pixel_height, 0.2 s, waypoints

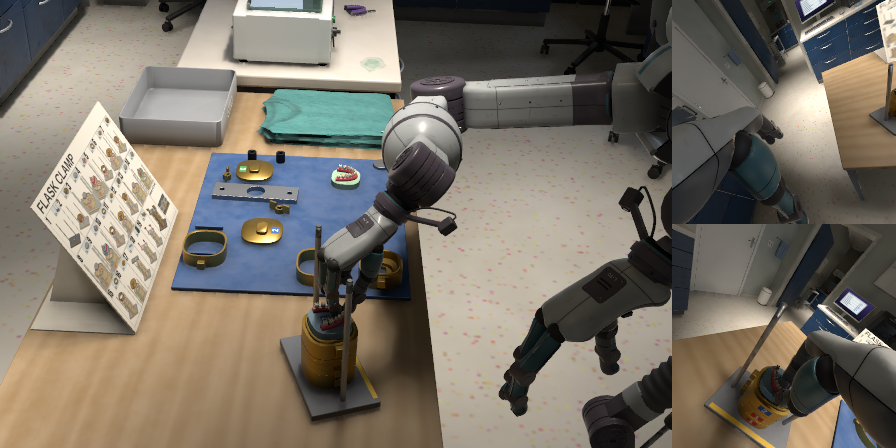R 45 870 1104, -10 99 -5, -90 -11 -41, 0, tips 21 45 153, 24 70 155, 9 56 79. L 302 697 757, -1 100 0, 91 1 41, 119, tips 22 14 152, 30 -130 154, 6 -130 154. Base. Camera 1019, 2 54 84, 100 -4 0

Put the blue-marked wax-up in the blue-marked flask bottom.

R341306144499501501501t501514496i502485495m500499501 L561376322500501500500 B500500500
